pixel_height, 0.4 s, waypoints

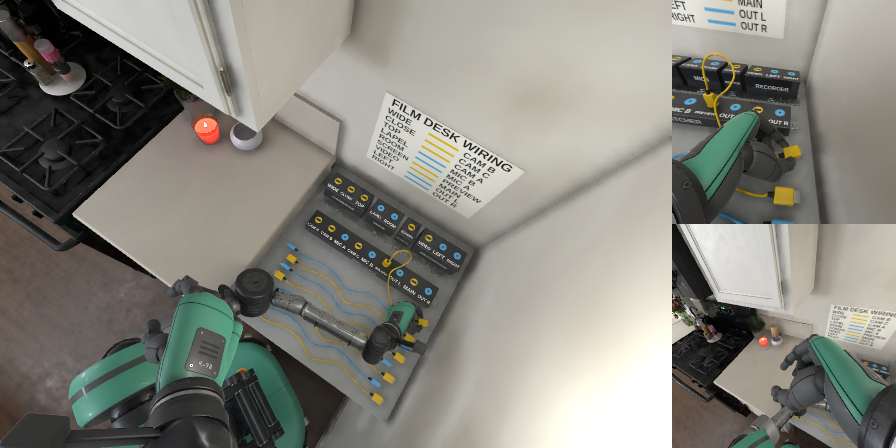R -168 429 49, -61 74 27, 40 0 92, 16, tips 15 25 124, 15 68 125, 6 44 74, -10 40 66, -21 39 59. L 327 996 85, 65 75 -14, -20 -1 -98, 5, tips 16 -33 124, 15 -62 125, 7 -44 67, -9 -40 60, -21 -40 54. Base. Camera 1028, 8 93 36, 100 -8 0

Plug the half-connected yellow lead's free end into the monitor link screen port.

R164308599500500500501t500499500i500500500m499500500r500500500l500500500 L419321037500500500495t500486496i502514496m500499495r499499497l500498497 B500500500
